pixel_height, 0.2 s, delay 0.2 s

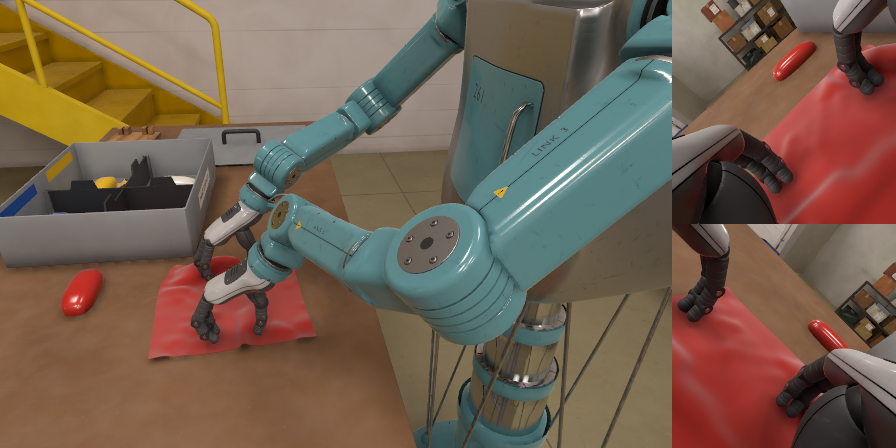R -193 494 714, 0 100 -5, -95 -2 -32, 52, tips 15 13 124, 21 81 125, 4 80 126. L -156 495 564, -1 100 5, 99 1 11, 51, tips 16 -14 124, 22 -80 126, 4 -80 125. Base. Camera 510, 0 48 88, 100 0 0

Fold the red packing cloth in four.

R231275011500500499494t500504500i500496500m500497500 L235330012500500500494t500496500i499504500m500503500 B500500500
